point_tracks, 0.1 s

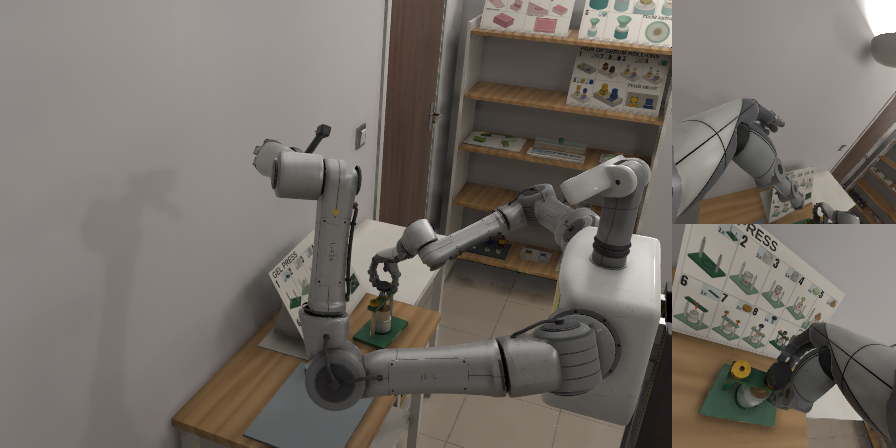R 147 185 2071, -1 90 45, -71 -32 62, 45, tips 14 20 134, 26 81 136, 7 81 135, -11 46 62. L -73 -123 1342, 38 6 92, 85 38 -37, 104, tips 9 10 133, 25 -112 135, 7 -113 135, -11 -113 131. Base. Camera 1252, 3 -90 -44
0: (385.0, 249.4, 2.017)
1: (391.6, 288.2, 2.051)
2: (375.3, 280.2, 2.091)
3: (0.014, 0.020, 0.134)
4: (0.026, 0.081, 0.136)
5: (0.007, 0.081, 0.135)
6: (-0.011, 0.046, 0.062)
10: (269.2, 150.9, 1.231)
11: (324.2, 171.6, 1.319)
12: (272.0, 149.7, 1.365)
13: (0.009, 0.010, 0.133)
14: (0.025, -0.112, 0.135)
15: (0.007, -0.113, 0.135)
16: (-0.011, -0.113, 0.131)
base: (0.000, 0.000, 0.000)

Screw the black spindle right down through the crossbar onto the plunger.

0: (385.0, 249.0, 2.017)
1: (394.8, 285.9, 2.061)
2: (371.5, 281.9, 2.080)
3: (0.013, 0.016, 0.134)
4: (0.026, 0.086, 0.136)
5: (0.007, 0.085, 0.136)
6: (-0.011, 0.044, 0.067)
10: (268.5, 151.1, 1.231)
11: (323.6, 171.6, 1.319)
12: (271.5, 149.8, 1.365)
